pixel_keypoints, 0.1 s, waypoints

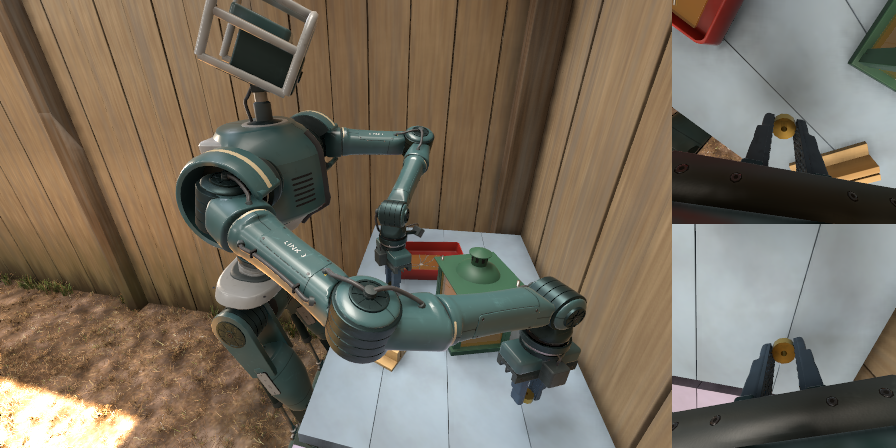R 339 302 572, 7 89 46, 98 -15 14, 23. L 152 160 863, 7 89 45, 30 42 -86, 23. Base. Camera 614, -6 -89 -45

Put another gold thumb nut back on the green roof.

R703588518684669520694666514 L573482422575548441568545415 B500500500
